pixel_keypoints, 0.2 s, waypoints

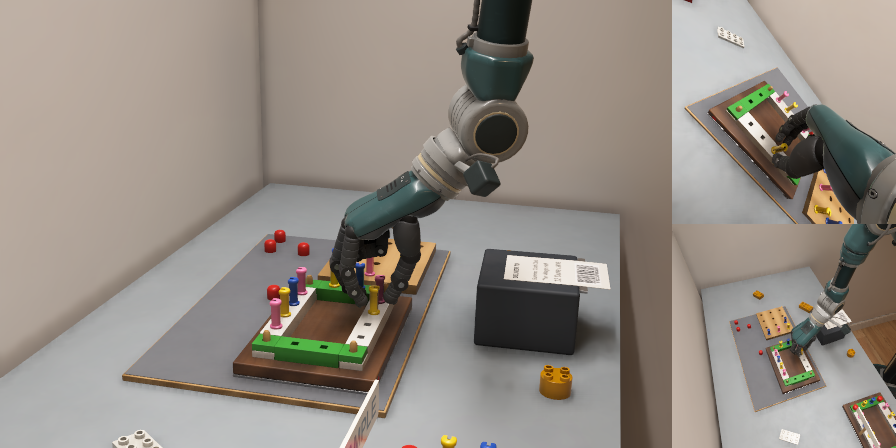R 44 75 936, -4 91 40, -100 -3 -2, 18, tips 15 30 124, 24 63 125, 6 64 126, -10 41 60, -22 40 55. Base. Camera 443, 0 -95 -33

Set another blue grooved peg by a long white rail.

R545442498557595498519592498t500499500i500500500m500500500r500498503l501499504 B500500500
